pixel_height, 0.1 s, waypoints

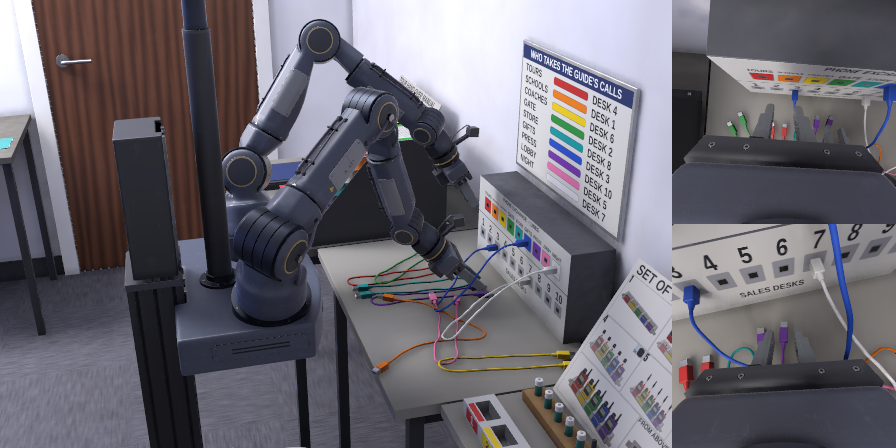R 298 894 1667, 73 68 5, 7 0 -100, 28. L 302 749 1818, 49 87 10, 20 0 -98, 28. Base. Camera 938, -1 40 91, 100 3 0

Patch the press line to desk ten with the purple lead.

R475280043500500501500 L470198190500499500500 B500500500
